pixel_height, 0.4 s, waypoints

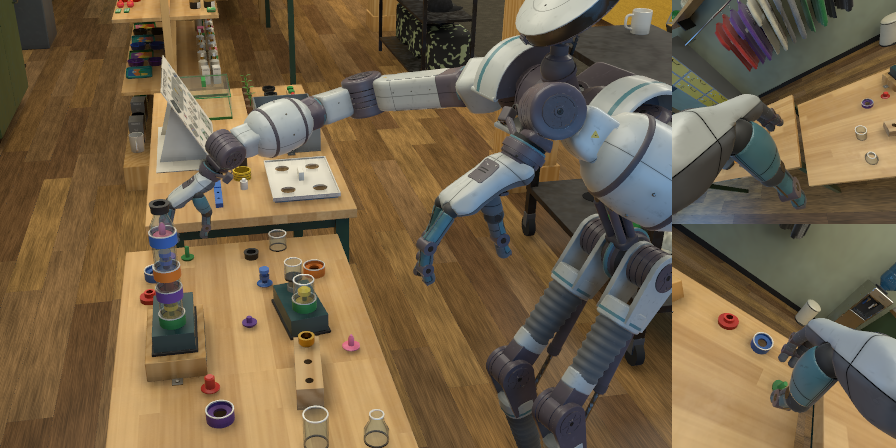R -402 1032 1985, 1 100 0, -99 1 -16, 53, tips 21 21 153, 34 94 154, 9 95 154. L 187 621 1107, -1 100 -1, 90 1 43, 119, tips 22 14 152, 30 -130 154, 6 -130 154. Base. Camera 1123, 0 45 89, 100 1 0

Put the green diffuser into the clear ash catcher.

R183238068500503501501t500500500i500500500m500500500 L464257503 B500500500
